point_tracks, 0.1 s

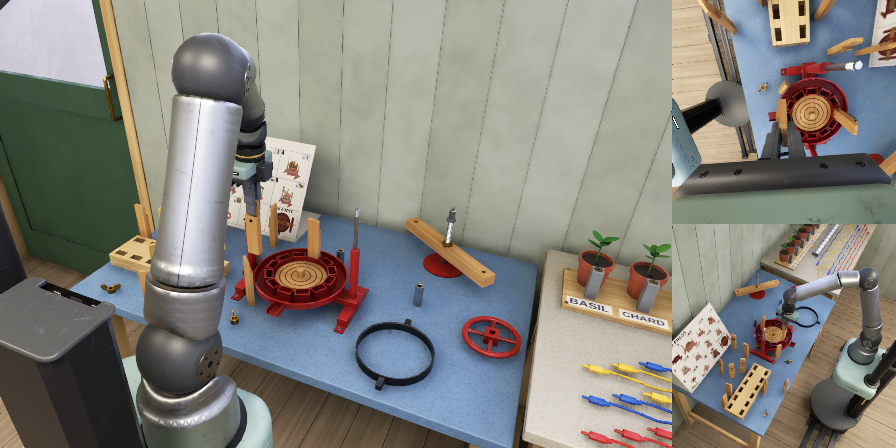R -186 -38 1119, -3 86 51, 41 -46 79, 9. Base. Camera 832, 2 -86 -51
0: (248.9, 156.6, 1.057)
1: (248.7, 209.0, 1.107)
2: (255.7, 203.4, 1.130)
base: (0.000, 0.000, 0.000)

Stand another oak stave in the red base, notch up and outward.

0: (271.2, 171.7, 1.059)
1: (271.1, 222.5, 1.112)
2: (275.6, 218.4, 1.128)
